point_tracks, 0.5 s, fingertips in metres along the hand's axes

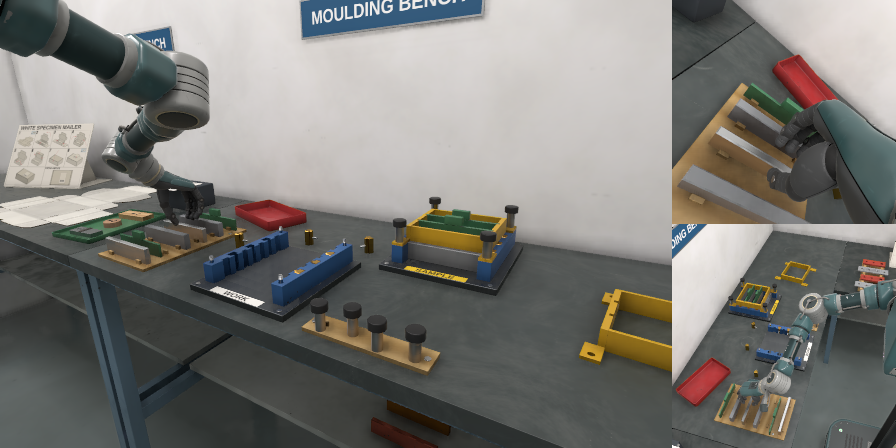R -395 -17 1034, 9 92 39, 55 -37 75, 27, tips 15 26 124, 21 68 125, 4 68 125, -13 68 122, -28 70 109. Base. Camera 347, -3 -95 -30
0: (169.5, 171.0, 0.988)
1: (173.6, 219.5, 1.017)
2: (188.8, 213.0, 1.052)
3 thumb: (0.015, 0.026, 0.124)
4 index: (0.021, 0.068, 0.125)
5 middle: (0.004, 0.068, 0.125)
6 ring: (-0.013, 0.068, 0.122)
7 little: (-0.028, 0.070, 0.109)
base: (0.000, 0.000, 0.000)

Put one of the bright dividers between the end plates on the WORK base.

0: (168.9, 171.4, 0.987)
1: (175.3, 219.0, 1.022)
2: (186.4, 214.0, 1.048)
3 thumb: (0.015, 0.029, 0.125)
4 index: (0.021, 0.064, 0.126)
5 middle: (0.004, 0.065, 0.125)
6 ring: (-0.013, 0.065, 0.122)
7 little: (-0.028, 0.067, 0.109)
